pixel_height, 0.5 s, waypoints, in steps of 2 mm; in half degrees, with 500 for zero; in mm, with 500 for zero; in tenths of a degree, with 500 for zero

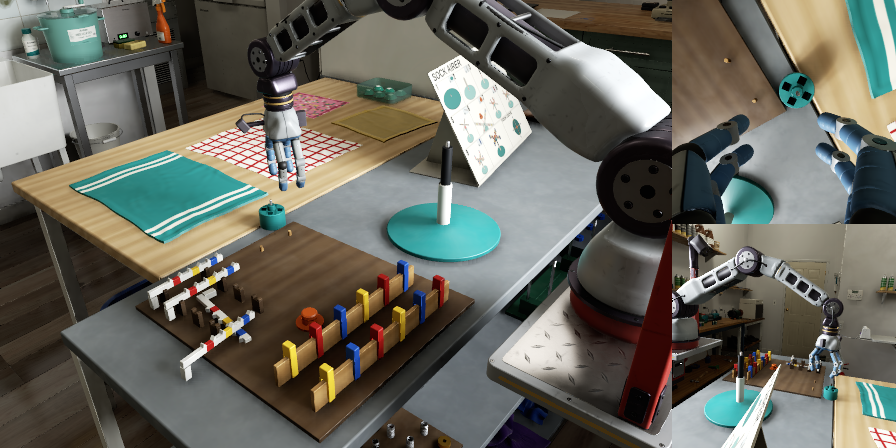R -126 516 1136, 2 100 -2, -32 2 95, 71, tips 18 -44 146, 18 43 146, -18 43 146, -18 -43 147. Base. Camera 1499, -2 49 87, 100 4 0

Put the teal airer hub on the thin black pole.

R269194466500472501501t500500500i500501500m500500500r500500500 B500500500
